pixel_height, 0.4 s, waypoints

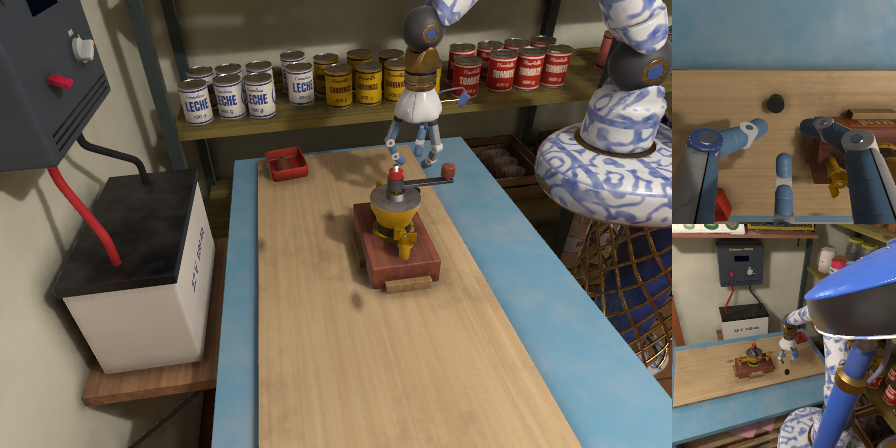R 143 468 849, 0 100 0, -38 0 -93, 39, tips 0 -28 147, 23 14 147, -24 14 146. Base. Camera 593, -3 60 80, 100 5 0

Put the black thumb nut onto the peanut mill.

R413184047500500500501t500500500i500500500m500500500
